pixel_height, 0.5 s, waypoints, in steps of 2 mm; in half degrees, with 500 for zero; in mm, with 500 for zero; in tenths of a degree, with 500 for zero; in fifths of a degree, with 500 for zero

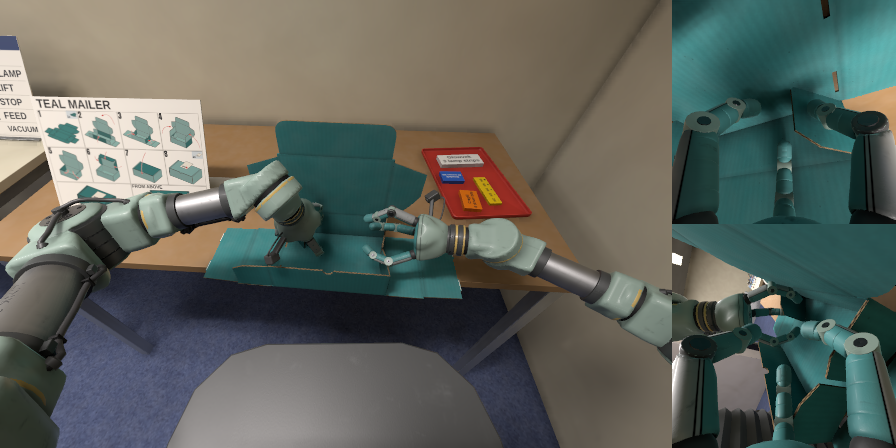R 77 439 384, -93 20 30, 17 98 -12, 52, tips 0 -35 146, 30 11 146, -31 18 146. L -61 493 421, 17 91 39, -99 16 4, 55, tips 0 36 147, 31 -18 147, -31 -17 147. Base. Head -1 47. Camera 1341, 0 73 68, 100 0 0

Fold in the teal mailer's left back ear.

R370236444499500502515t500500500i506520501m497510501 L296226453497503501501t500499499i500500500m498498501 B500500500
